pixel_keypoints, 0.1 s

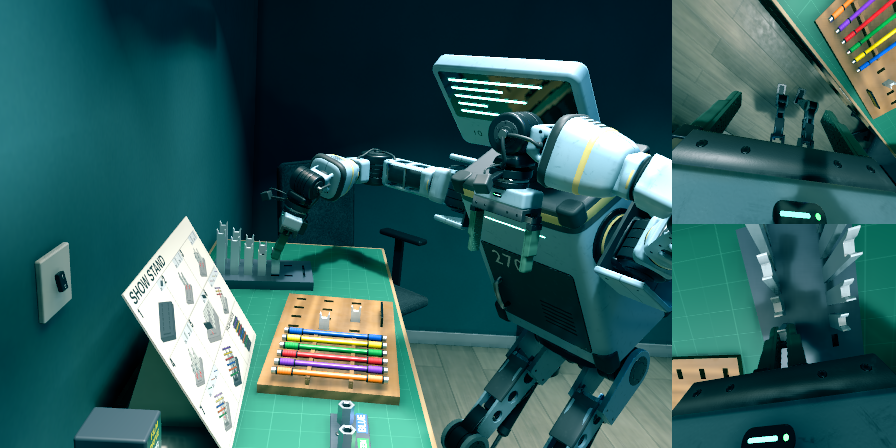R -159 79 1604, -41 89 22, -9 -28 96, 9. L 281 52 1045, -7 96 27, -52 -26 81, 110. Base. Camera 601, 6 -96 -27

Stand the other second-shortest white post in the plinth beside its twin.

R457487501439547504440544498 B500500500
